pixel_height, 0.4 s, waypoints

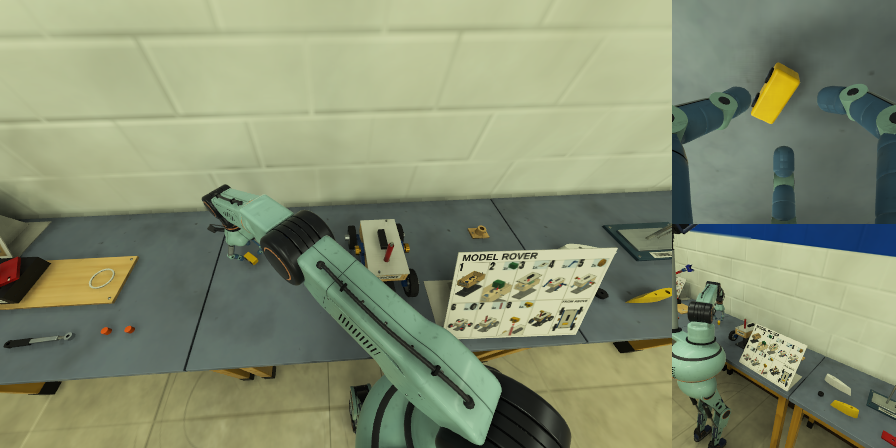R -312 700 437, 0 100 0, 59 0 80, 56, tips 0 -36 147, 31 18 146, -31 18 146. Base. Camera 767, 0 78 62, 100 0 0

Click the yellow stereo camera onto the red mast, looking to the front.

R251255032500500500500t500500500i500500500m500500500 B500500500
